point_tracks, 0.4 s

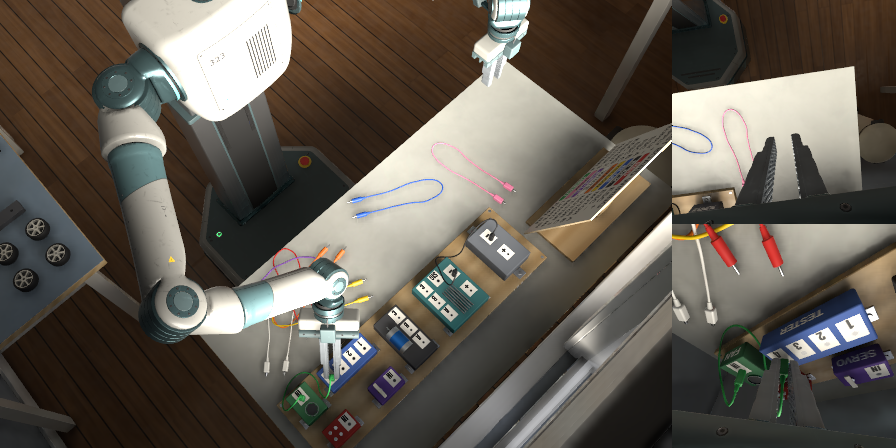R -10 334 1514, 3 86 52, 100 1 -8, 12. L 376 -357 1618, 7 38 92, 73 -65 21, 22. Base. Camera 1589, -7 -38 -92
0: (328.6, 329.5, 1.452)
1: (323.7, 370.3, 1.515)
2: (337.7, 370.7, 1.513)
10: (497.9, 44.1, 1.507)
11: (496.4, 70.2, 1.622)
12: (484.6, 80.5, 1.613)
base: (0.000, 0.000, 0.000)

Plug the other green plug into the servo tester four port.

0: (328.8, 330.0, 1.451)
1: (321.7, 370.3, 1.516)
2: (340.1, 370.8, 1.513)
10: (497.9, 44.2, 1.507)
11: (496.4, 70.3, 1.622)
12: (484.6, 80.7, 1.613)
